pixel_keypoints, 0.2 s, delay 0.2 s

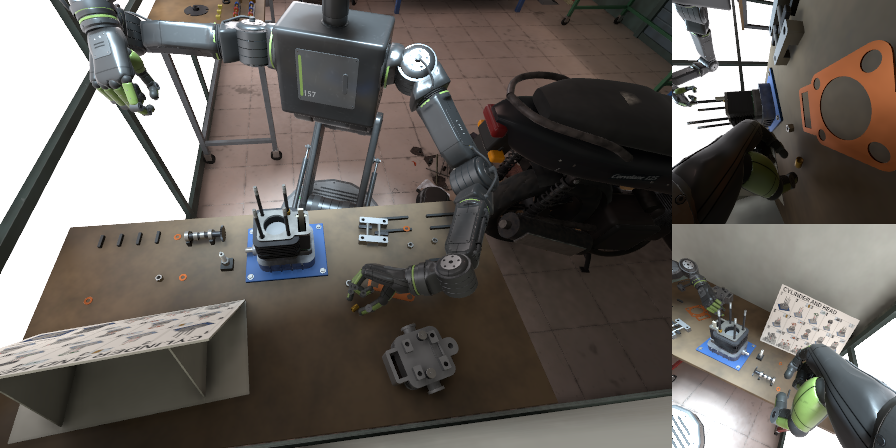R -359 -233 620, 22 51 83, 11 84 -54, 11, tips 18 28 106, 17 66 108, 6 44 74, -10 40 66, -22 39 60. L 47 174 689, -60 75 27, 63 66 -42, 13, tips 15 -27 125, 15 -66 125, 7 -44 74, -10 -40 66, -21 -39 59. Base. Camera 1498, 3 -55 -83

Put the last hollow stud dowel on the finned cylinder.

R270236500321316503318333497t500500500i500500500m500500500r500500500l500500499 L554561512526628510515608513t500500500i500499500m499500500r500500500l500500500 B500500500
